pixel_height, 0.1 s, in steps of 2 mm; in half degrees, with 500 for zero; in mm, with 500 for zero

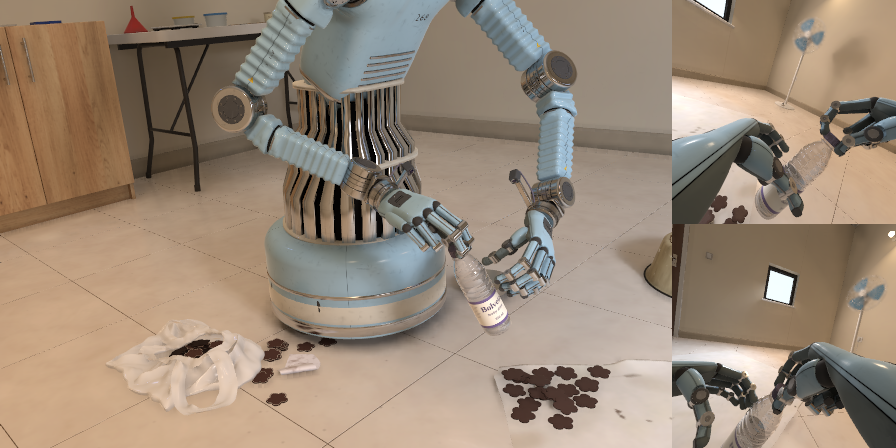R 188 410 1021, 55 83 -7, 29 -28 -92, 22, tips 16 71 127, 26 109 128, 7 111 127, -10 64 58, -22 63 51. L 269 471 1044, -84 53 -2, -4 -2 100, 82, tips 16 -40 127, 25 -138 127, 7 -139 127, -11 -139 122, -28 -142 106. Camera 739, -2 32 95, 100 7 0

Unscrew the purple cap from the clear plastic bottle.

R455246165500500500485t501515496i498490498m499488497r500500500l501500500 L479285122500499501499t500500500i500500500m500500500r500500500l500499500
